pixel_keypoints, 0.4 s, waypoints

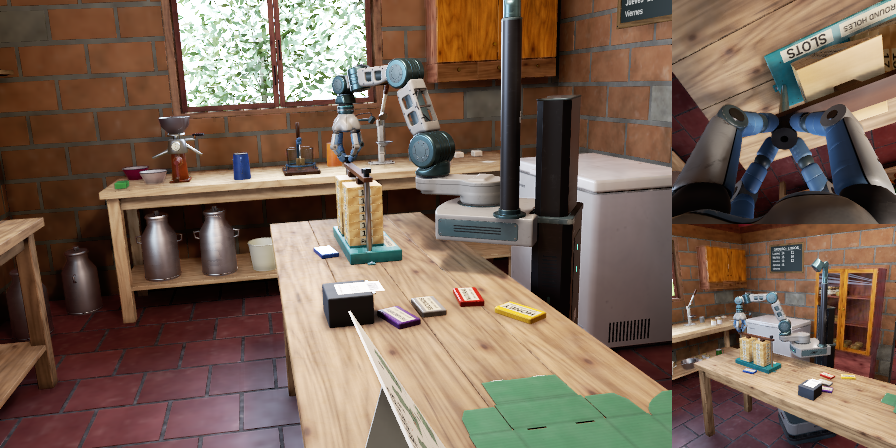R 43 -247 2253, 5 97 23, -86 15 -49, 25, tips 0 -22 156, 23 0 156, 0 22 156, -21 0 156. Base. Camera 567, -5 -97 -22

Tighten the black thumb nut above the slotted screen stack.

R509350500515398493507399507t500510496i485500493m500486493r516500493 B500500500
